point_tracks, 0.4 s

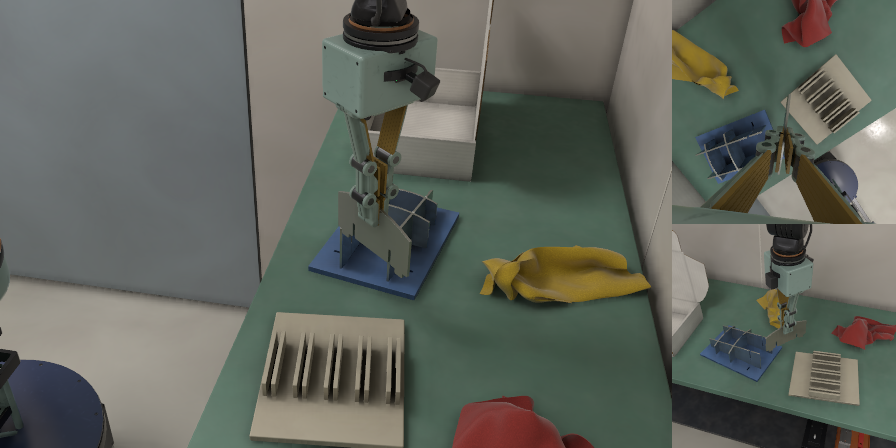R 52 -24 1014, 0 83 56, -80 33 -50, 3. Camera 743, 1 -82 -57
0: (375.8, 127.1, 0.947)
1: (379.1, 203.1, 1.020)
2: (366.1, 208.5, 1.008)

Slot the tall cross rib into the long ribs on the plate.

0: (378.2, 106.1, 0.997)
1: (378.8, 179.3, 1.071)
2: (371.2, 185.1, 1.058)
